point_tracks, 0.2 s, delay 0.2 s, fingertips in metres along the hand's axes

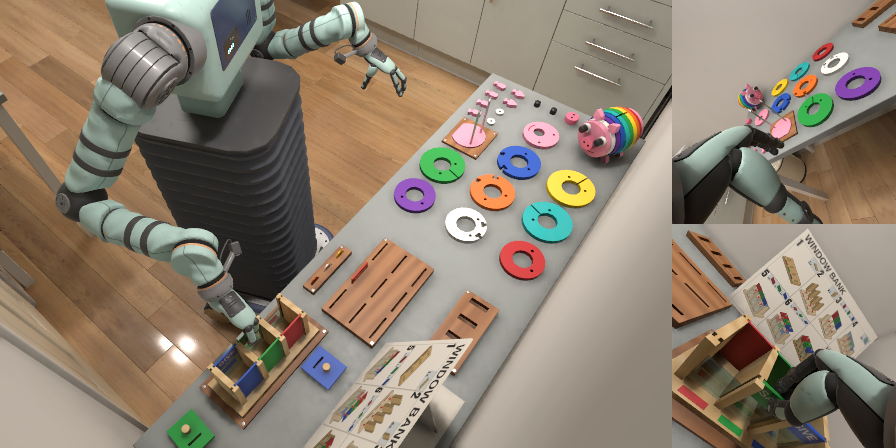R -170 213 975, 2 66 75, 69 54 -49, 4, tips 13 29 104, 18 44 106, 4 47 106. L 122 -355 1318, 3 57 82, -96 -21 18, 81, tips 13 10 103, 18 -89 104, 3 -90 105. Base. Camera 1023, -3 -57 -82
0: (237.5, 298.6, 0.885)
1: (244.1, 328.3, 0.981)
2: (251.4, 336.1, 0.969)
3 thumb: (0.013, 0.029, 0.104)
4 index: (0.018, 0.044, 0.106)
5 middle: (0.004, 0.047, 0.106)
10: (383.8, 49.2, 1.219)
11: (362.8, 85.0, 1.327)
12: (400.1, 91.3, 1.309)
13 thumb: (0.013, 0.010, 0.103)
14 index: (0.018, -0.089, 0.104)
15 middle: (0.003, -0.090, 0.105)
base: (0.000, 0.000, 0.000)

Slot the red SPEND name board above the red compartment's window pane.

0: (237.7, 298.2, 0.885)
1: (242.2, 325.6, 0.984)
2: (253.9, 338.2, 0.966)
3 thumb: (0.013, 0.024, 0.104)
4 index: (0.018, 0.054, 0.105)
5 middle: (0.004, 0.053, 0.106)
10: (383.8, 49.2, 1.219)
11: (362.7, 85.0, 1.327)
12: (400.1, 91.3, 1.309)
